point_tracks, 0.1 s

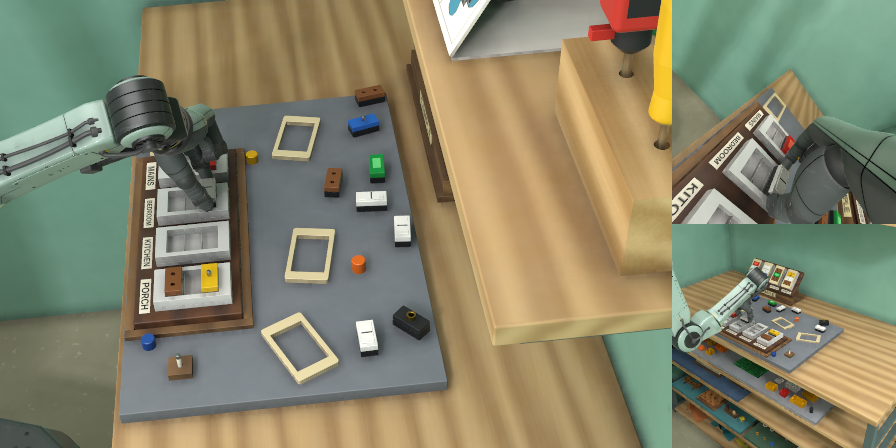R -183 -53 1538, 32 68 66, -8 -68 73, 23, tips 20 27 148, 20 85 149, 8 54 76, -14 51 67. Camera 1071, -5 -73 -68
0: (167.4, 121.6, 1.458)
1: (203.7, 195.0, 1.522)
2: (204.0, 175.0, 1.553)
3: (0.020, 0.027, 0.148)
4: (0.020, 0.085, 0.149)
5: (0.008, 0.054, 0.076)
6: (-0.014, 0.051, 0.067)

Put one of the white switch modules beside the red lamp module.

0: (167.8, 124.1, 1.461)
1: (204.2, 193.6, 1.530)
2: (204.4, 180.6, 1.551)
3: (0.021, 0.039, 0.146)
4: (0.022, 0.074, 0.147)
5: (0.008, 0.053, 0.076)
